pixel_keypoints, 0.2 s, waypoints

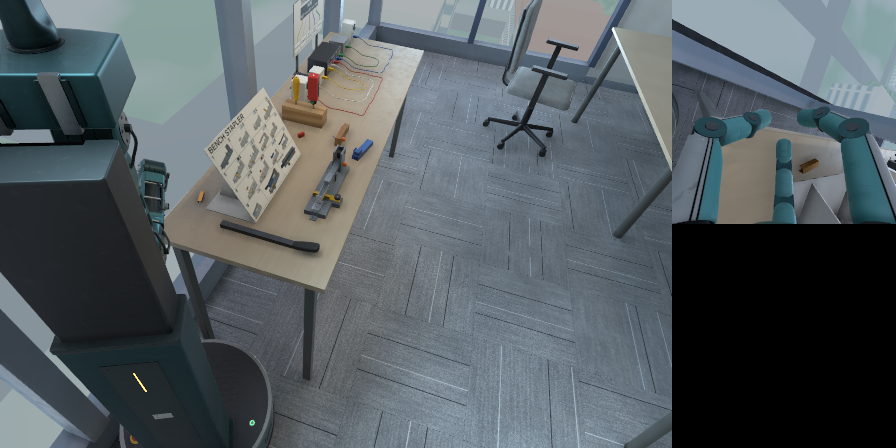R -605 -50 1317, -29 14 95, 44 -86 26, 33, tips 0 -25 152, 22 12 153, -21 12 152. Base. Camera 1024, 7 -69 -72

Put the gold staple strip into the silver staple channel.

R314465510317488511323460509t500500500i500501500m500500500 B500500500
